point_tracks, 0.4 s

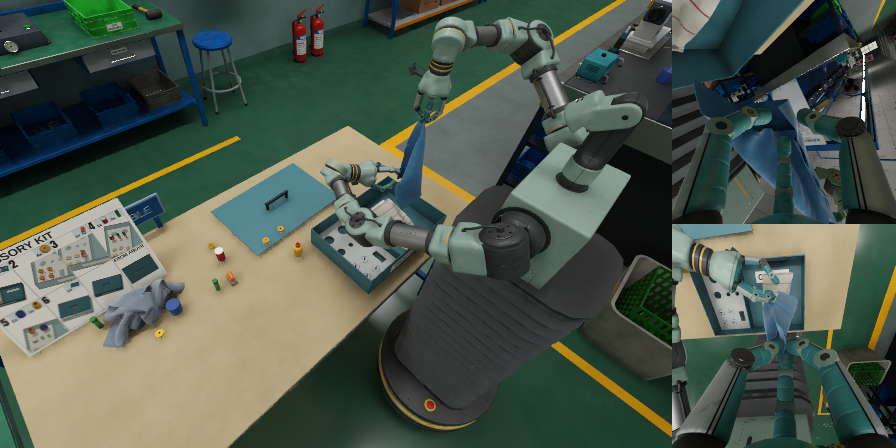R 278 -328 1065, -6 63 77, 98 -10 15, 0, tips 0 -8 149, 7 6 149, -3 5 146. L 210 -178 1258, 91 0 40, -28 -73 63, 35, tips 0 25 147, 22 -13 146, -22 -13 146. Base. Camera 1062, 5 -64 -77
0: (435.5, 80.2, 0.973)
1: (421.6, 117.3, 1.064)
2: (427.7, 117.0, 1.067)
3: (0.000, -0.008, 0.149)
4: (0.007, 0.006, 0.149)
5: (-0.003, 0.005, 0.146)
10: (363.4, 172.5, 1.209)
11: (389.5, 169.6, 1.275)
12: (395.2, 179.2, 1.241)
13: (0.000, 0.025, 0.147)
14: (0.022, -0.013, 0.146)
15: (-0.022, -0.013, 0.146)
base: (0.000, 0.000, 0.000)

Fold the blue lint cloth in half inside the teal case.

0: (435.5, 80.1, 0.973)
1: (420.8, 117.3, 1.063)
2: (428.4, 116.9, 1.067)
3: (0.000, 0.008, 0.140)
4: (-0.010, -0.006, 0.137)
5: (0.009, -0.006, 0.137)
10: (368.6, 172.2, 1.219)
11: (394.2, 169.3, 1.285)
12: (400.1, 178.9, 1.251)
13: (0.000, 0.026, 0.147)
15: (-0.022, -0.013, 0.147)
